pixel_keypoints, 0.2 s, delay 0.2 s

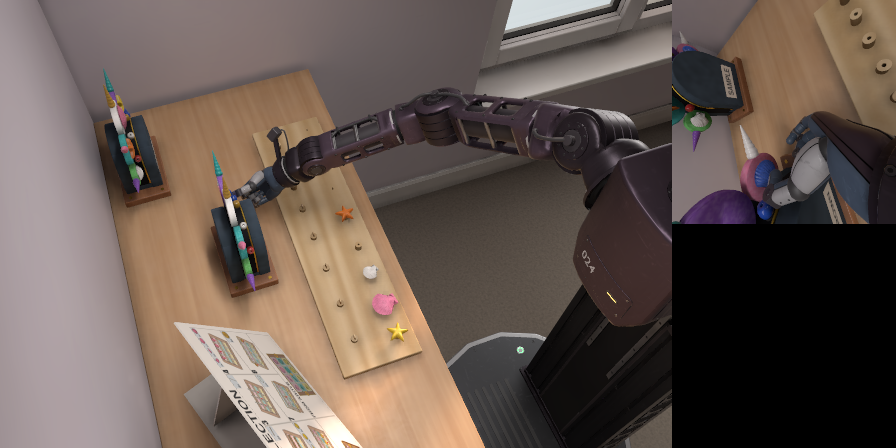R -214 -56 1378, -85 51 -14, -17 -1 98, 25, tips 15 13 91, 13 66 92, 5 36 62, -8 34 55, -18 33 50. Base. Camera 1215, 0 -54 -84

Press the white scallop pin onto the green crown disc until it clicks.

R449414501399457504399457499t499500500i500500500m500500500r500500500l500500500
